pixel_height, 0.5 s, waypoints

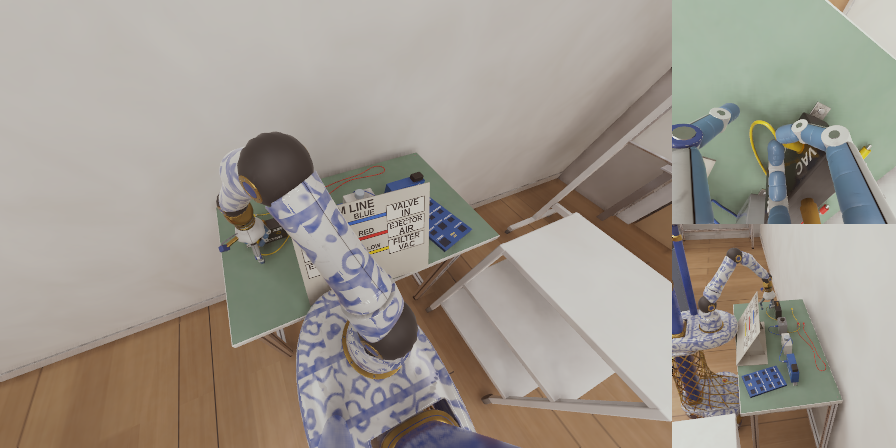R -270 674 404, -4 99 10, -33 -11 94, 40, tips 0 -63 147, 9 -6 135, -9 -5 135. Base. Head -22 54. Camera 718, 0 81 59, 100 0 0

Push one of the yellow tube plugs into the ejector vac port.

R258245045497501499483t500500500i492505497m508505498 B500500500
